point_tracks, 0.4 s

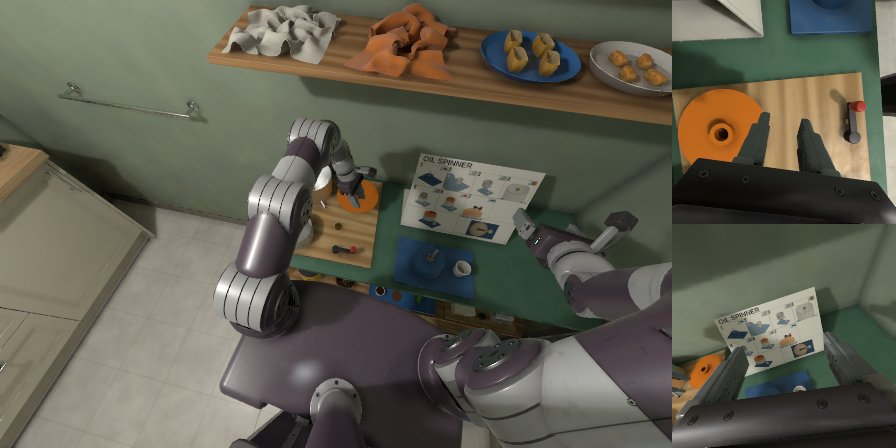R 454 -1 547, 33 -46 82, 92 35 -17, 94. L 85 -89 941, 35 61 71, -46 77 -44, 36. Base. Camera 927, 0 -49 -87
0: (567.6, 253.7, 0.448)
1: (516.1, 213.8, 0.557)
2: (571.7, 232.0, 0.537)
10: (347.7, 175.5, 0.856)
11: (354.5, 204.9, 0.929)
12: (360.8, 194.0, 0.954)
base: (0.000, 0.000, 0.000)

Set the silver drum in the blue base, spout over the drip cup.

10: (347.8, 175.5, 0.856)
11: (354.5, 204.9, 0.929)
12: (360.8, 194.0, 0.954)
base: (0.004, 0.121, -0.017)
